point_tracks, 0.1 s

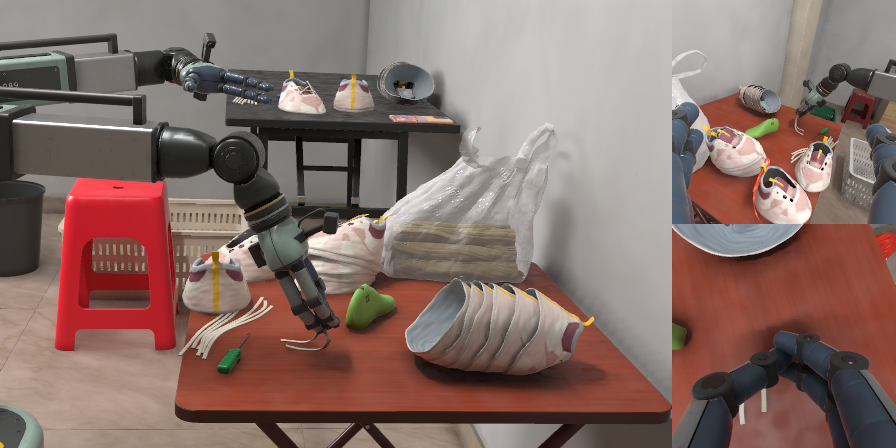R -16 128 1234, 45 88 16, -15 26 -95, 0, tips 0 -1 144, 12 0 146, -12 -1 146. L -191 -238 1648, 52 32 -80, -84 0 -54, 126, tips 0 75 145, 12 -74 147, -12 -74 147. Camera 508, 5 -96 -26
0: (281.8, 240.1, 1.214)
1: (324.3, 316.2, 1.243)
2: (321.9, 321.5, 1.224)
3: (0.000, -0.001, 0.144)
4: (0.012, 0.000, 0.146)
5: (-0.012, -0.001, 0.146)
10: (200.8, 76.3, 1.743)
11: (190.0, 86.0, 1.608)
12: (264.0, 92.2, 1.687)
13: (0.000, 0.075, 0.145)
14: (0.012, -0.074, 0.147)
15: (-0.012, -0.074, 0.147)

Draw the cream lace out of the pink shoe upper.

0: (298.1, 265.5, 1.185)
1: (341.4, 342.7, 1.214)
2: (339.1, 348.6, 1.195)
3: (0.000, 0.016, 0.134)
4: (0.012, -0.016, 0.138)
5: (-0.012, -0.016, 0.137)
10: (200.9, 76.3, 1.743)
11: (190.0, 86.0, 1.608)
12: (264.0, 92.3, 1.687)
